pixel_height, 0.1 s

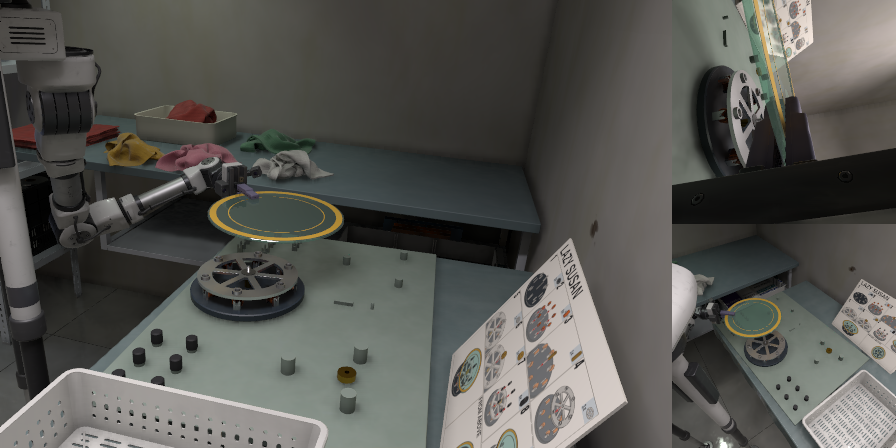R -167 428 1234, 60 2 -80, 2 -100 -2, 5. Base. Camera 579, 2 36 93, 100 -7 0

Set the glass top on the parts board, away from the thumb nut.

R244191152497490498495 B500500500
